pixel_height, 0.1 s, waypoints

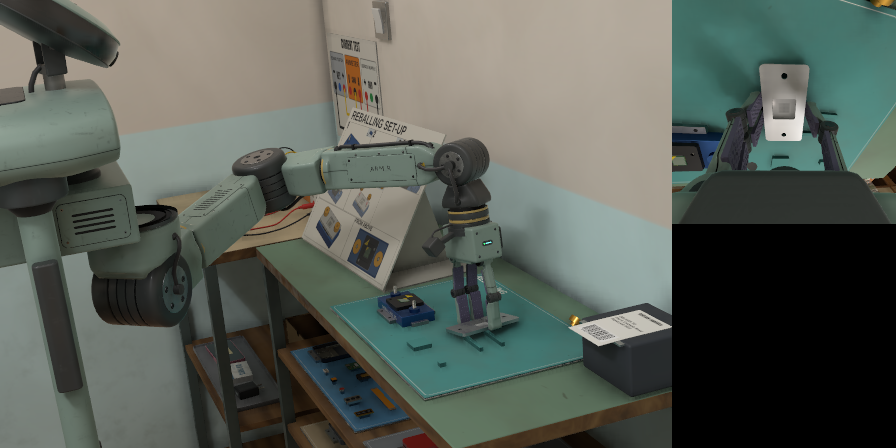R 166 611 1537, 4 99 -12, 46 -13 -88, 54. Camera 638, -3 27 96, 99 11 0

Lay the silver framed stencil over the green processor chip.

R481313029500500499496
